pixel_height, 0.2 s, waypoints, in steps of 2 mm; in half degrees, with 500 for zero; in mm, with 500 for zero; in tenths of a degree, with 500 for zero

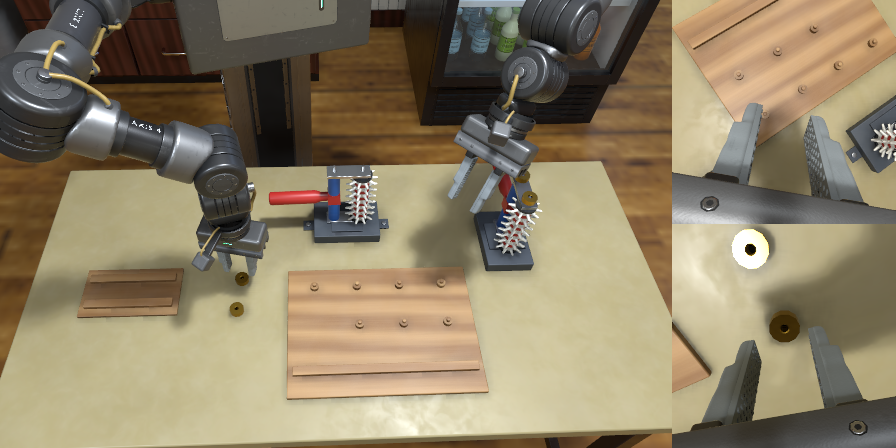R -164 859 552, 0 100 0, -98 0 19, 37. L 218 673 564, -34 86 -37, -73 0 68, 32. Base. Camera 1672, 1 80 60, 100 -2 0

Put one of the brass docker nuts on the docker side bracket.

R239269400500497499500 L465197500 B500500500
